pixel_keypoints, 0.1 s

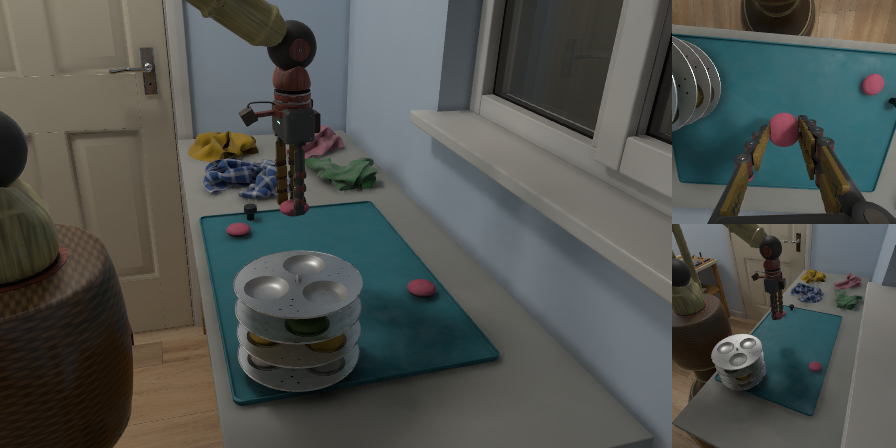R -79 -47 1101, -2 90 44, -39 -42 82, 44. Base. Camera 617, 3 -90 -43

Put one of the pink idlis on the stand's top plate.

R452374448459481450448462448 B500500500
